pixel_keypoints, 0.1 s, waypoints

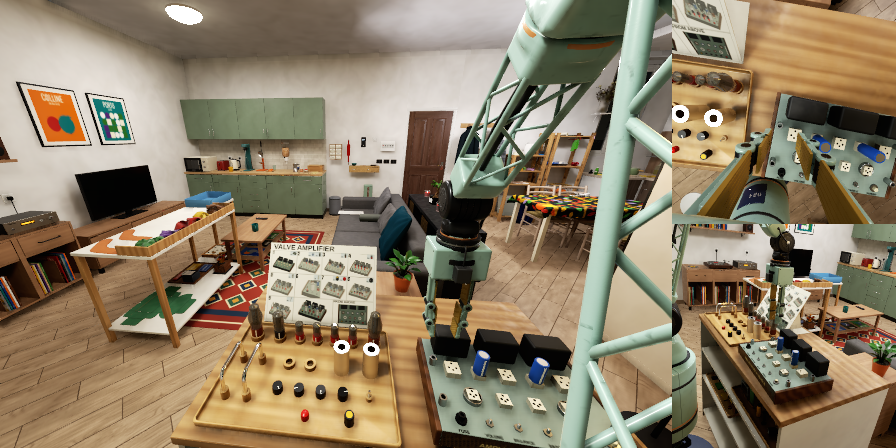R 282 267 626, 3 94 34, 99 1 -10, 49. Base. Head -17 20. Camera 1545, 0 -94 -34

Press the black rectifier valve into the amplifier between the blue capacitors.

R589589522569643524596648519 B500500501 E503500
